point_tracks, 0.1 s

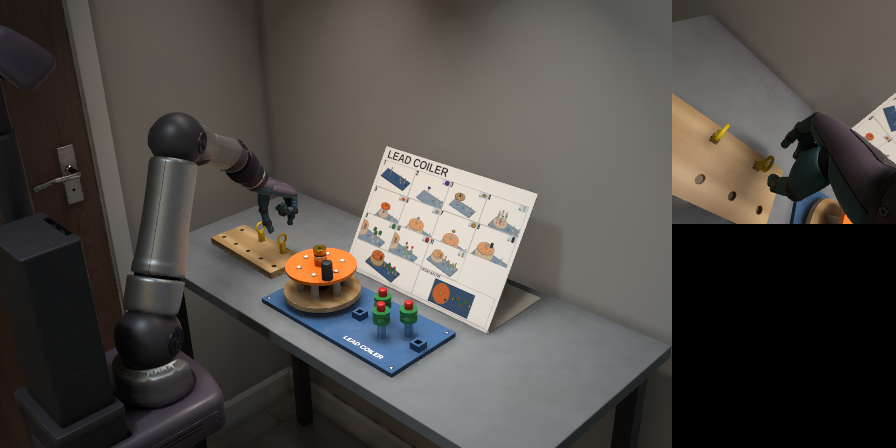R -134 -1 1923, 11 92 37, 76 -32 57, 26, tips 15 18 124, 15 75 125, 6 44 74, -10 40 66, -22 39 59. Base. Camera 1733, -5 -90 -44
0: (272.4, 175.6, 1.879)
1: (271.7, 225.8, 1.910)
2: (287.0, 219.7, 1.936)
3: (0.015, 0.018, 0.124)
4: (0.015, 0.075, 0.125)
5: (0.006, 0.044, 0.074)
6: (-0.010, 0.040, 0.066)
7: (-0.022, 0.039, 0.059)
base: (0.000, 0.000, 0.000)

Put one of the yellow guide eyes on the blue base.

0: (273.4, 185.4, 1.890)
1: (274.0, 234.8, 1.922)
2: (286.8, 229.5, 1.945)
3: (0.015, 0.023, 0.124)
4: (0.015, 0.070, 0.125)
5: (0.006, 0.044, 0.075)
6: (-0.009, 0.040, 0.066)
7: (-0.021, 0.039, 0.059)
